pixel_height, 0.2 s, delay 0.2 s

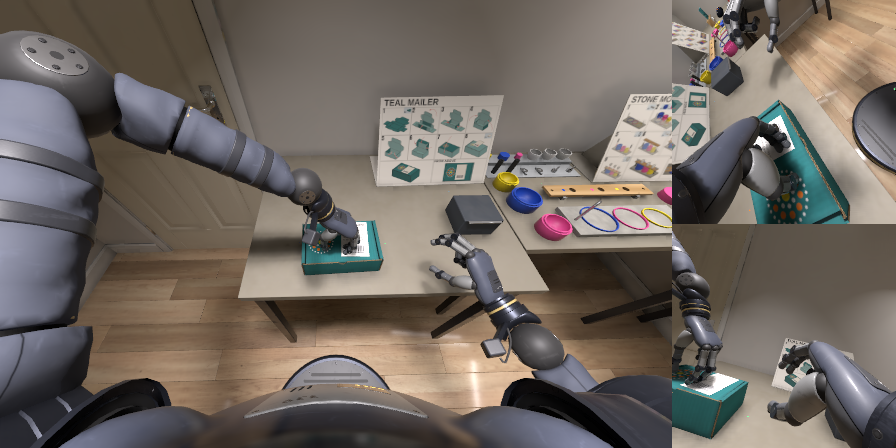R 235 462 257, -53 54 65, 4 -76 65, 50, tips 15 14 124, 24 79 125, 6 79 125, -10 40 66, -21 39 59. L 1 517 313, -20 98 -1, -98 -20 -6, 39, tips 15 -19 124, 23 -73 126, 6 -74 125, -10 -40 66, -22 -39 59. Base. Head 0 53. Camera 605, 0 80 61, 100 0 0

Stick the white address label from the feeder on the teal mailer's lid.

R436255143t500500500i500500500m500500500r500500499l500500500 L328241133499500495502t500501500i500498500m500499500r500500500l500500500 B500500500 E501500
